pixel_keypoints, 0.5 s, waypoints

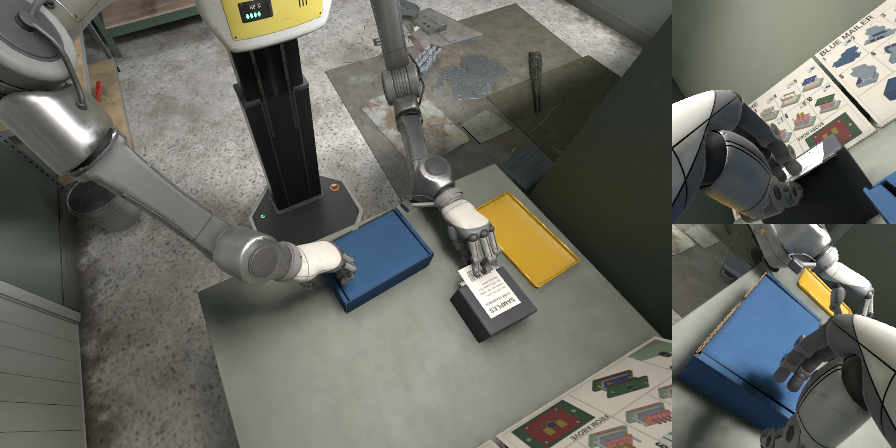R -24 111 693, 8 59 80, 89 -41 21, 45, tips 14 20 134, 25 82 135, 7 81 135, -11 82 131. L 306 95 728, 33 91 25, -27 -16 95, 5, tips 17 -39 134, 26 -60 136, 7 -62 136, -11 -57 131. Base. Camera 766, -3 -51 -86

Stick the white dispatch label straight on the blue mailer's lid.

R480532500474588501500569499t499500500i500500500m500499500 L631479459641556457647559465t500490497i498508498m499504499r500502499
